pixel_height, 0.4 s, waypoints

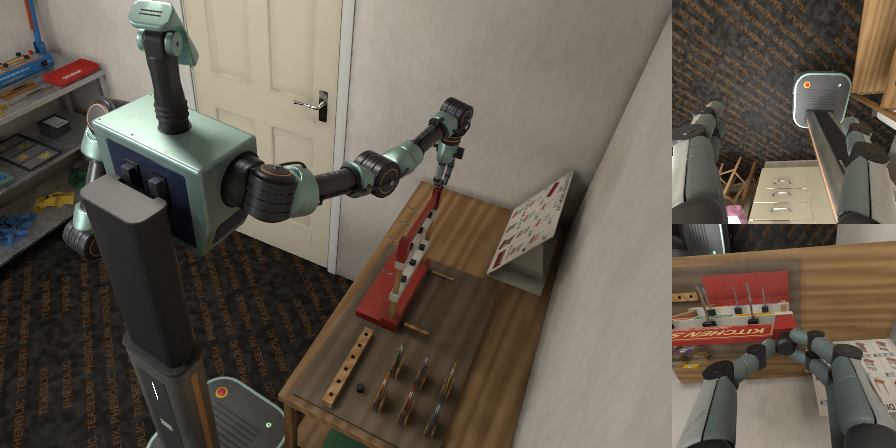R 362 925 1258, 0 100 2, 47 -2 88, 12, tips 0 -16 145, 12 14 146, -12 13 147. L -421 1143 1249, -4 100 2, 81 4 -59, 126, tips 0 75 145, 12 -74 147, -12 -74 147. Base. Camera 1329, 3 66 75, 100 -5 0

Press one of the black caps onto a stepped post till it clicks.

R439182400500500500488t500535477i500471485m500471484 L188227185 B500500500
